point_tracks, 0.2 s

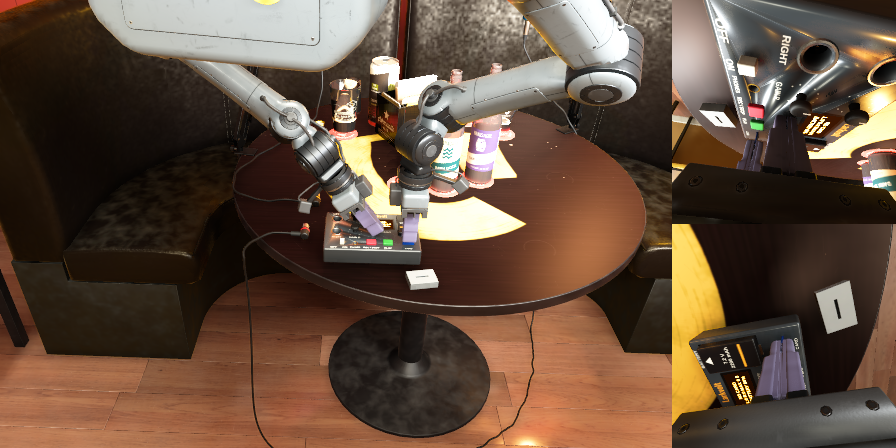R 149 22 1177, -1 82 58, -4 58 -82, 1. L 81 7 1209, 57 69 45, 4 -57 82, 0. Camera 1510, 1 -82 -57
0: (413.6, 183.1, 1.108)
1: (408.0, 230.7, 1.186)
2: (408.7, 236.7, 1.169)
10: (341.5, 185.0, 1.155)
11: (374.0, 223.6, 1.217)
12: (374.2, 229.1, 1.200)

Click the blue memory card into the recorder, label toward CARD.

0: (414.3, 179.5, 1.103)
1: (408.5, 227.6, 1.181)
2: (409.1, 233.4, 1.164)
10: (338.2, 183.6, 1.153)
11: (370.6, 221.8, 1.217)
12: (370.7, 228.7, 1.196)
